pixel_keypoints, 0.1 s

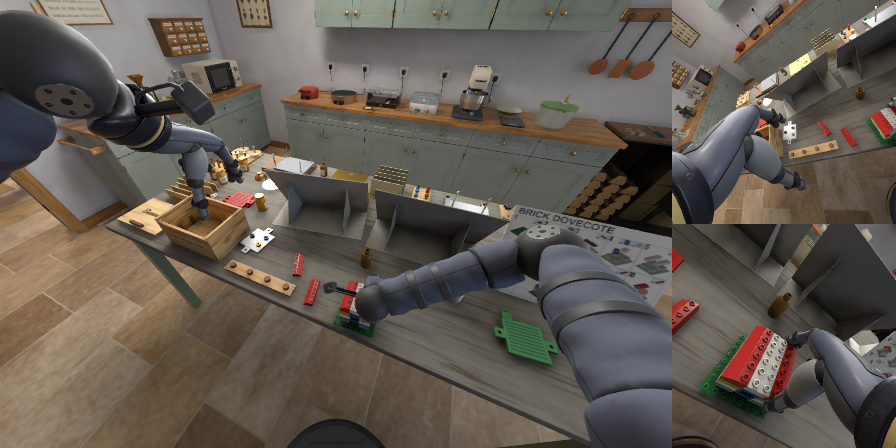R 97 232 670, 0 72 69, 34 -65 68, 91, tips 15 -6 124, 23 100 125, 5 99 125, -10 43 56, -22 42 51. L -203 -55 394, 0 73 68, -14 68 -72, 93, tips 15 7 124, 23 -101 126, 7 -100 125, -10 -40 66, -22 -40 59. Base. Head 0 43. Camera 713, 0 -73 -68

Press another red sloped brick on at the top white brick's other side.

R535581506527637509535595496t502541500i499479502m500480499r500500500l501499501 L356345511368479514399427503t500500500m500500500r500500499l500500500 B500500500 E501500
